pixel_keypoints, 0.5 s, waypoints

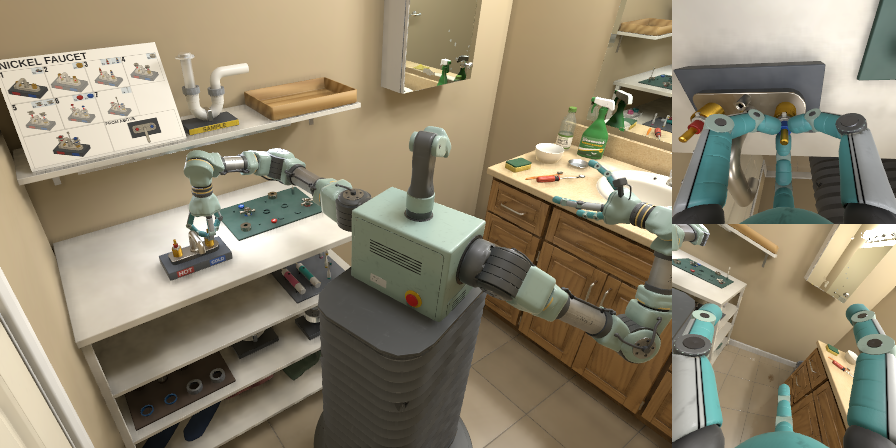R 635 -82 1174, -52 -37 77, 85 -25 45, 142, tips 0 -82 147, 71 41 147, -71 41 147. L -402 40 1411, -3 88 48, 48 -41 77, 9, tips 0 13 132, 10 -7 131, -10 -6 131. Base. Camera 861, -1 -84 -54

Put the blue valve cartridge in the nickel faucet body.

R785476500720463500757442500 L368467500377514503368521497t500505500i504498500m496498500 B500500500
